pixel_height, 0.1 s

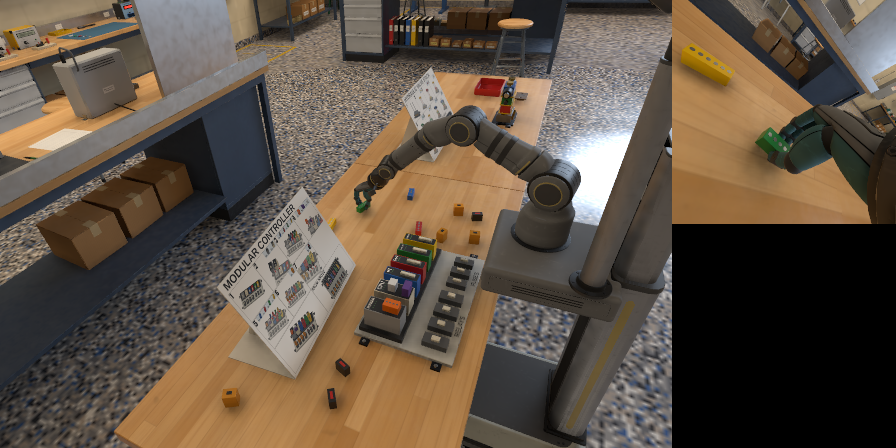R 36 862 1263, 0 100 0, -72 0 69, 14, tips 13 26 104, 17 53 105, 4 53 105. Base. Camera 889, -4 60 80, 100 7 0

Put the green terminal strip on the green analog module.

R365198069500478500486t503524490i500484493m500492497 B500500500
